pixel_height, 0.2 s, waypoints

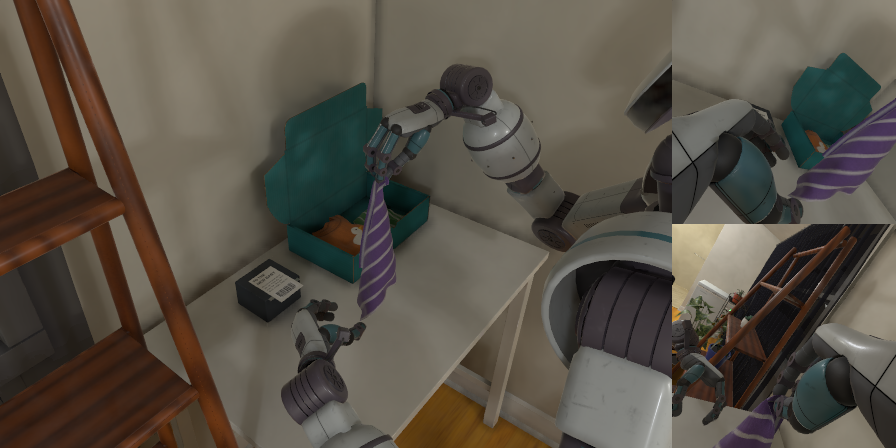R 87 586 987, -43 87 -25, -75 -50 -43, 0, tips 22 53 151, 31 70 154, 6 65 152. L 3 825 816, 59 41 69, 76 0 -65, 54, tips 21 -21 153, 30 -95 154, 5 -96 154. Base. Camera 999, -1 58 81, 100 1 0

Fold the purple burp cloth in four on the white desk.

R383172414t501515494i499486494m500498499 L342318175500500500501t500500500i500500500m500500500 B500500500
